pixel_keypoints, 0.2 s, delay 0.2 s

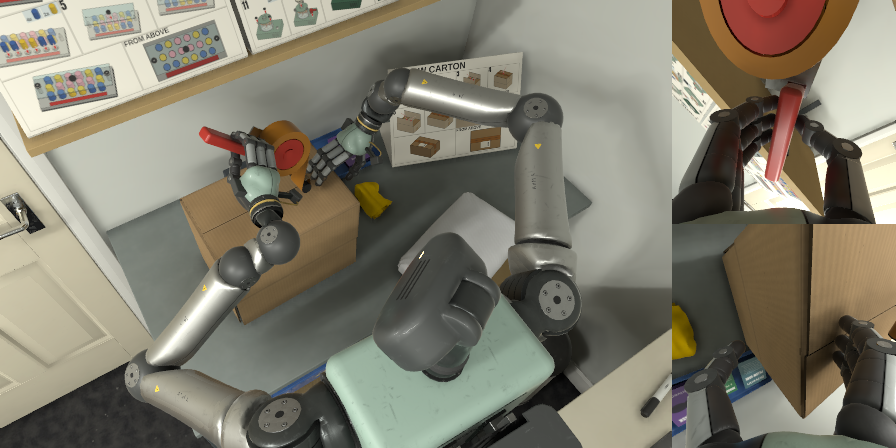R -2 -123 1307, -48 71 52, -69 6 -72, 106, tips 0 -56 146, 23 68 146, 0 67 145, -23 67 146. L -185 -149 1028, -36 -78 51, -60 62 51, 17, tips 0 21 145, 23 -13 146, 0 -14 146, -23 -16 146. Camera 1258, 1 -56 -83

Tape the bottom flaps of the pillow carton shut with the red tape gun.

R521372503513428499482428510t500500500i500494502m500494502r500493501 L423461523402398515408386522t500476489i500504499m500512495r500516493
